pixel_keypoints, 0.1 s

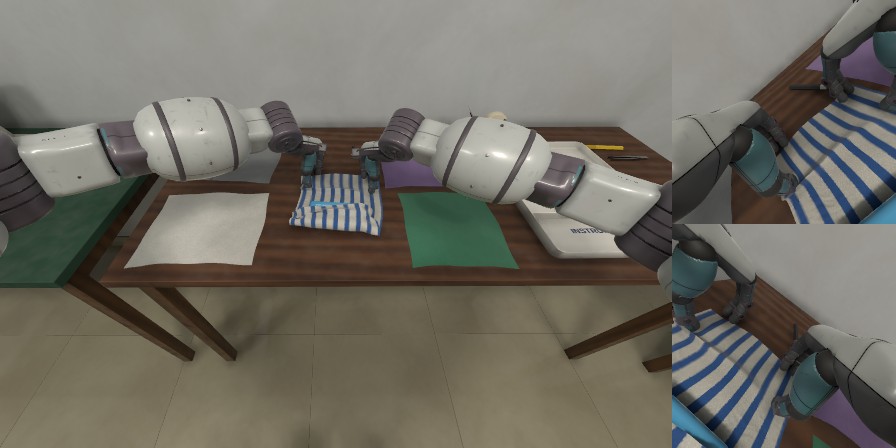R 101 -133 788, -2 64 77, -13 -76 63, 48, tips 20 24 153, 30 93 154, 6 93 154. L -74 -149 804, 0 65 76, -26 74 -63, 51, tips 21 -21 153, 30 -92 155, 5 -93 155. Base. Head 0 49. Camera 1324, 0 -66 -75

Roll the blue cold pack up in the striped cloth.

R537388508533444520531431496t503522496i500486498m500492499 L472381509474437523477425497t502474495i500517496m500509497 B500500500 E500500
